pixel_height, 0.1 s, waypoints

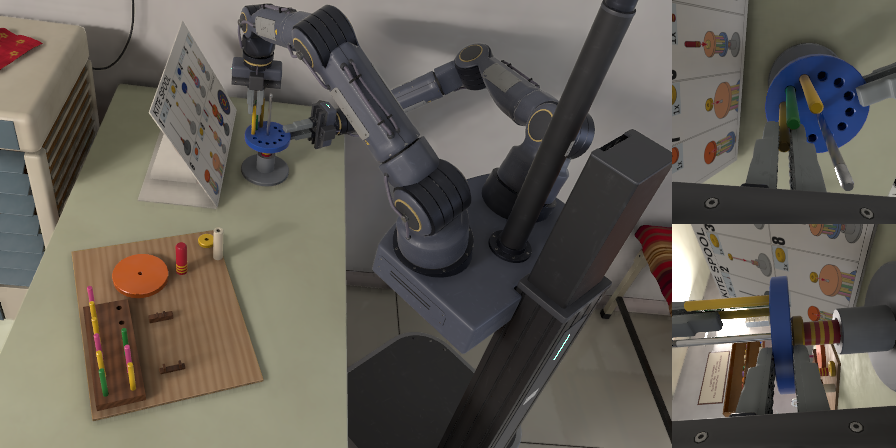R 18 991 1353, -87 0 -50, 0 100 0, 14. L -66 911 1325, 0 100 0, 100 0 5, 8. Base. Camera 1100, 10 69 72, 99 -14 0

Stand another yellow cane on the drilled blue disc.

R287131110499501499486 L254107189501499500492 B500500500
